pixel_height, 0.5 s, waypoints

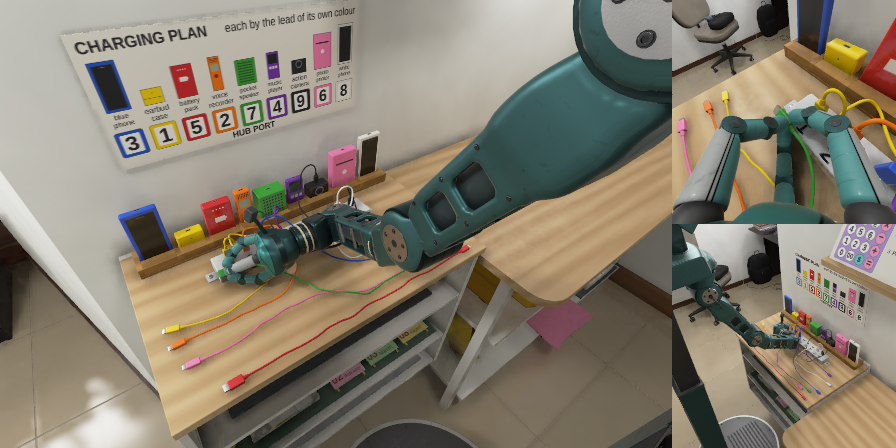R -209 555 474, -87 49 -4, 27 54 80, 5, tips 0 -3 145, 13 8 151, -12 7 151. Base. Camera 592, 1 67 74, 100 -1 0

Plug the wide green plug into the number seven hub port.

R229270039500500500508t500509495i469484475m532483474 B500500500
